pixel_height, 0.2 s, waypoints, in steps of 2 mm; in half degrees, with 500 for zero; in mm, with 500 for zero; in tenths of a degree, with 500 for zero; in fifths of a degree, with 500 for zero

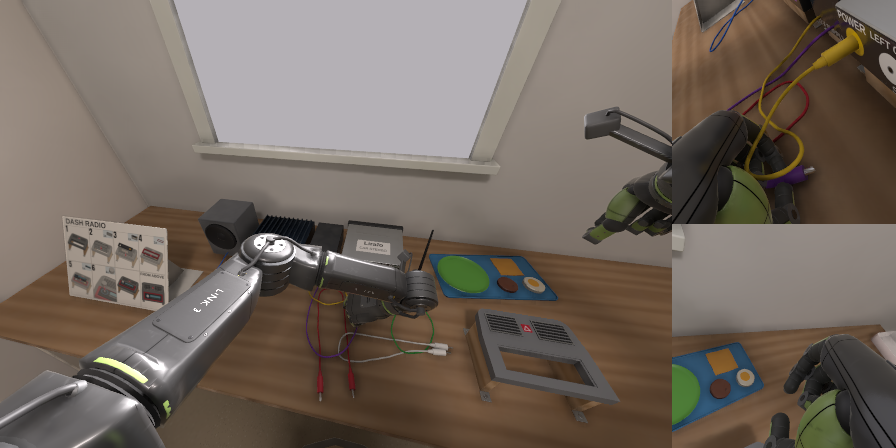R 420 237 280, 0 99 17, 82 -9 56, 10, tips 17 29 107, 17 65 108, 6 43 74, -10 40 66, -22 39 59. L 66 565 328, 3 99 15, 98 0 -18, 0, tips 16 -36 105, 19 -56 108, 7 -42 65, -10 -41 58, -21 -40 53. Base. Head 11 38. Camera 1271, 0 61 79, 100 0 0

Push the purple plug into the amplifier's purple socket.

R592232517t500500500i500499500m500500500r500500500l501500500 L359318354500500499500t504478486i504521485m500500499r500500499l500499499 B500500500
